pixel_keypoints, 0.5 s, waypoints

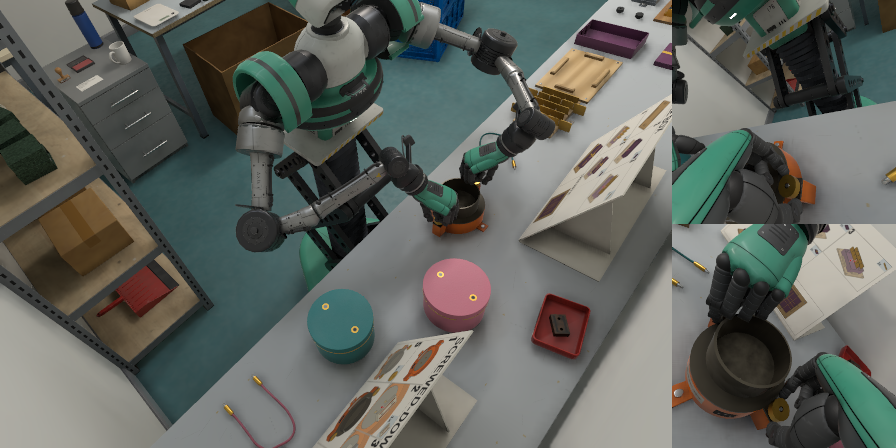R 255 -14 1090, 14 63 77, 97 9 -24, 16, tips 15 25 125, 15 69 126, 6 43 75, -10 40 66, -21 39 60. L 362 -114 1150, 12 63 77, 98 4 -19, 17, tips 15 -24 124, 15 -68 126, 6 -44 74, -10 -40 66, -21 -39 60. Base. Camera 1778, -13 -62 -77

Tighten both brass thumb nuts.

R604439500598490498606491501t501515497i502485497m500500499r500500499l500500499 L643382502643435502632434501t500493500i500501499m500499501r500500500l500500500 B500500500
